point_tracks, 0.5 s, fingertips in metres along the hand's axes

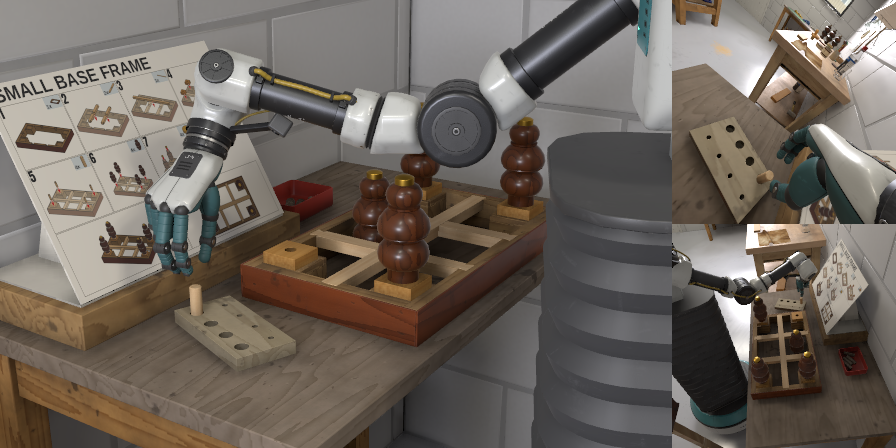R -185 45 1269, 1 94 33, -50 29 -81, 31, tips 15 24 124, 23 69 125, 6 70 125, -10 40 66, -21 40 59. Base. Camera 566, -1 -94 -34
0: (186.5, 168.6, 1.229)
1: (204.3, 251.6, 1.290)
2: (179.8, 264.2, 1.249)
3 thumb: (0.015, 0.024, 0.124)
4 index: (0.023, 0.069, 0.125)
5 middle: (0.006, 0.070, 0.125)
6 ring: (-0.010, 0.040, 0.066)
7 little: (-0.021, 0.040, 0.059)
base: (0.000, 0.000, 0.000)

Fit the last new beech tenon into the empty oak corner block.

0: (186.9, 172.0, 1.232)
1: (204.3, 254.6, 1.292)
2: (179.8, 267.3, 1.251)
6 ring: (-0.010, 0.040, 0.065)
7 little: (-0.021, 0.039, 0.059)
